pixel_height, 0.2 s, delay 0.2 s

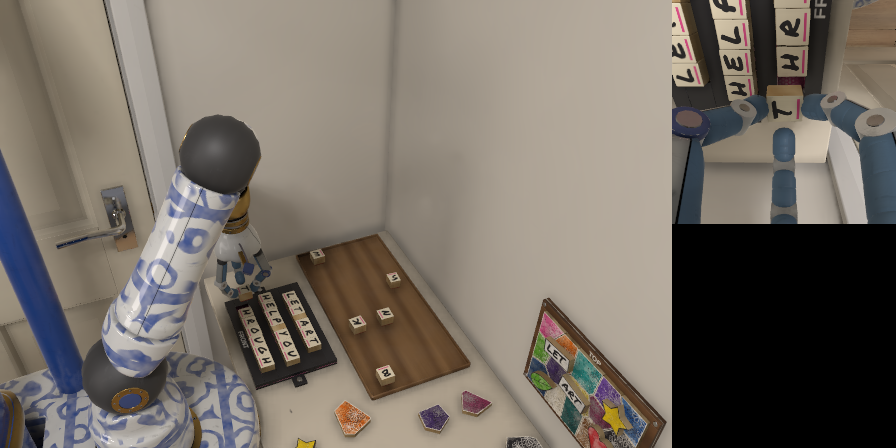R -191 861 909, 1 100 0, -99 1 15, 23, tips 0 -21 146, 19 12 147, -13 8 144. Camera 934, -1 62 79, 100 1 0

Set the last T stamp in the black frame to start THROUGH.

R240293044500492500485t500504499i495494498m500500500
